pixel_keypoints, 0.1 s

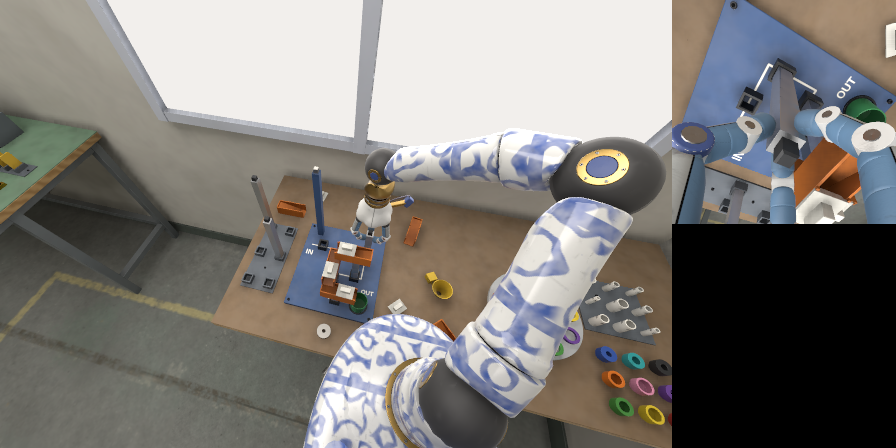R 95 31 754, 0 59 81, -25 78 -57, 18, tips 0 -16 145, 16 8 146, -16 8 146. Base. Camera 814, 0 -57 -82

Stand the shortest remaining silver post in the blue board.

R538473497534504500532524494t500498500i501501500m499501500 B500500500
